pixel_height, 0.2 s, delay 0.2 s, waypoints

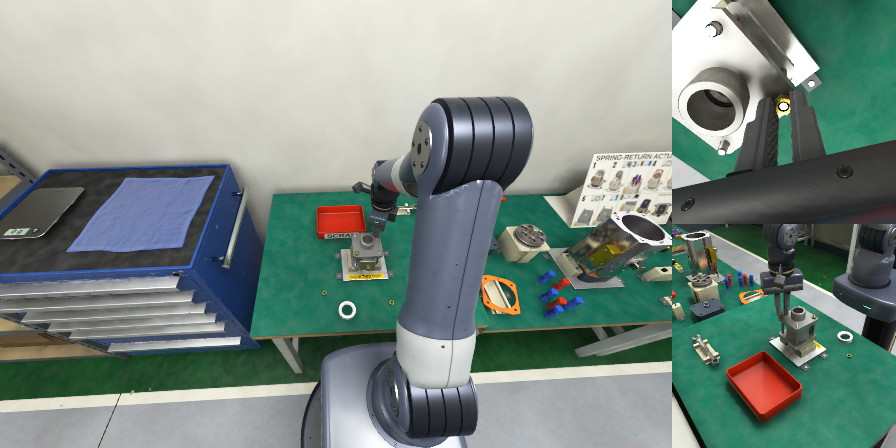R 129 608 480, 0 100 0, 35 -1 94, 12. Base. Head -3 50. Camera 753, 0 77 64, 100 0 0

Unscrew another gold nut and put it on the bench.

R376230147500447500497 B500500500 E500500
